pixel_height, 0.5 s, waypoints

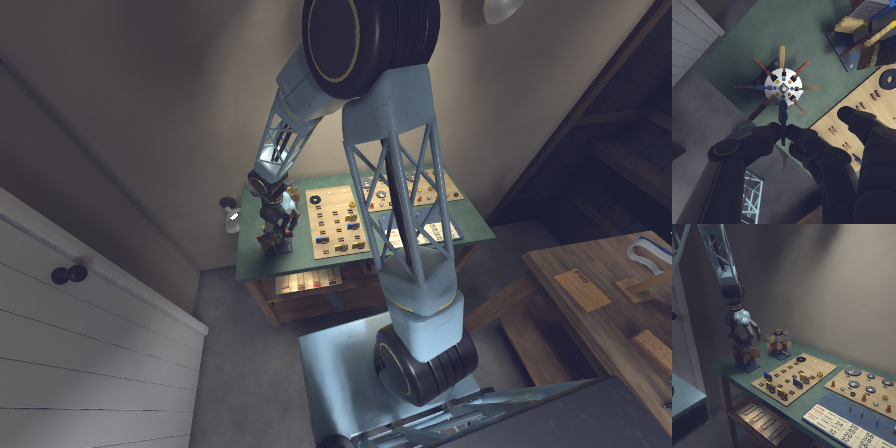R -206 717 550, -7 99 13, 58 -6 81, 0, tips 0 -13 176, 30 79 178, 0 10 178, -30 19 178. Camera 903, 0 79 62, 100 0 0

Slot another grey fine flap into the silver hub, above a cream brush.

R280227181t500507497i500500500m500490496r500500500
